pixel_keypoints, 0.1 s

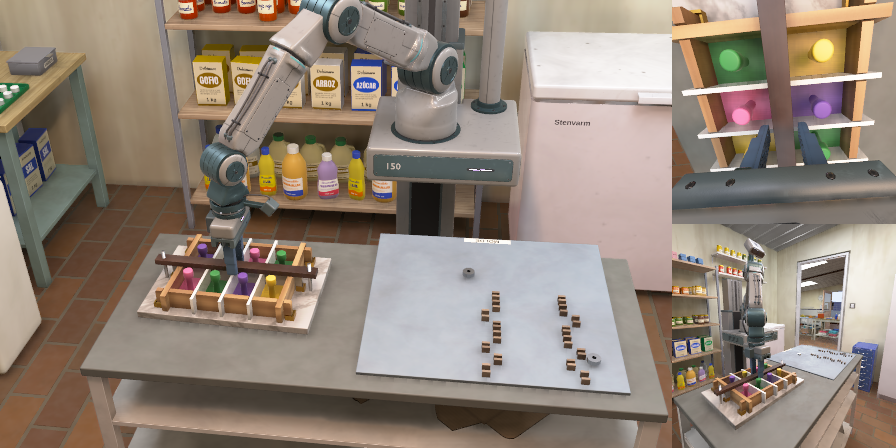R -202 78 1641, 3 84 54, -19 53 -82, 34. Base. Camera 1009, -3 -84 -54

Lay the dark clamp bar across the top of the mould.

R393478498 B500500500
